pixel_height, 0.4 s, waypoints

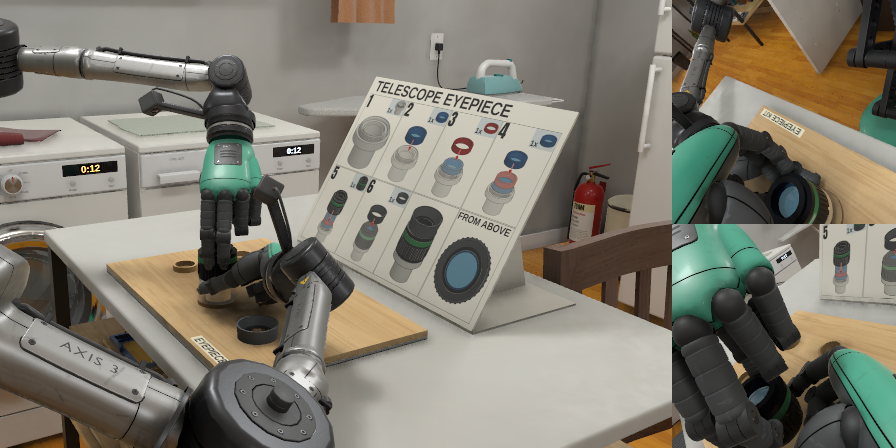R -139 357 920, -83 44 34, 38 0 92, 25, tips 15 20 124, 15 77 125, 7 45 63, -10 43 56, -22 42 51. L -141 316 923, -2 100 1, -13 -1 99, 54, tips 15 -12 125, 24 -82 126, 6 -81 125, -10 -40 63, -21 -39 59. Camera 398, 1 29 96, 100 -3 0

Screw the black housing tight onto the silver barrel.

R218279042500500500485t500518496i502483497m500500500r500500500l500500500 L216247083500404499501t500500500i500500500m500500500r500500503l501500501
